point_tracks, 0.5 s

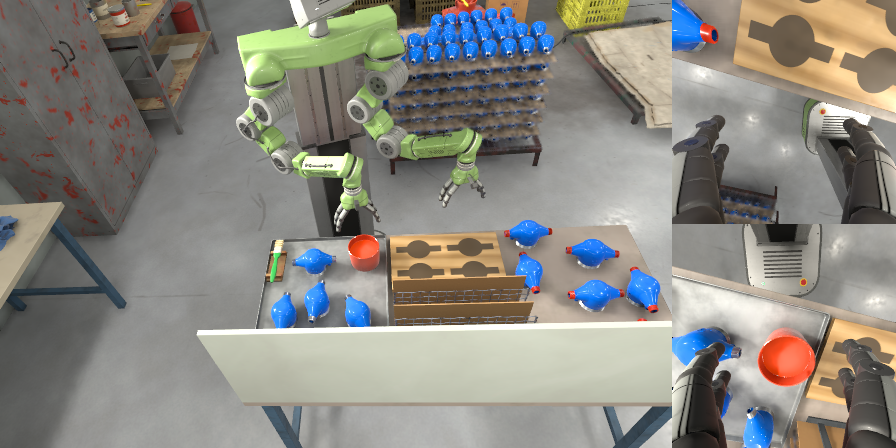R 76 -12 1673, 12 67 73, 97 -23 5, 126, tips 18 -74 147, 18 74 147, -18 74 147, -18 -74 147. L 467 -102 1720, 12 67 73, -97 23 -5, 126, tips 18 74 147, 18 -74 147, -18 -74 147, -18 74 147. Base. Camera 1396, -12 -68 -73
0: (353.0, 195.7, 1.586)
1: (336.4, 224.3, 1.669)
2: (375.7, 214.8, 1.677)
3: (0.018, -0.074, 0.147)
4: (0.018, 0.074, 0.147)
5: (-0.018, 0.074, 0.147)
6: (-0.018, -0.074, 0.147)
10: (463.7, 171.1, 1.632)
11: (442.2, 200.1, 1.716)
12: (479.9, 191.0, 1.724)
13: (0.018, 0.074, 0.147)
14: (0.018, -0.074, 0.147)
15: (-0.018, -0.074, 0.147)
16: (-0.018, 0.074, 0.147)
base: (0.000, 0.000, 0.000)

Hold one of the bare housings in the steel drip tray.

0: (353.1, 203.5, 1.565)
1: (337.3, 232.1, 1.647)
2: (374.9, 222.4, 1.657)
3: (0.018, -0.067, 0.147)
4: (0.018, 0.067, 0.147)
5: (-0.018, 0.067, 0.147)
6: (-0.018, -0.067, 0.147)
10: (463.7, 171.1, 1.633)
11: (445.1, 199.5, 1.717)
12: (477.2, 191.8, 1.723)
13: (0.018, 0.060, 0.147)
14: (0.018, -0.059, 0.147)
15: (-0.018, -0.059, 0.147)
16: (-0.018, 0.059, 0.147)
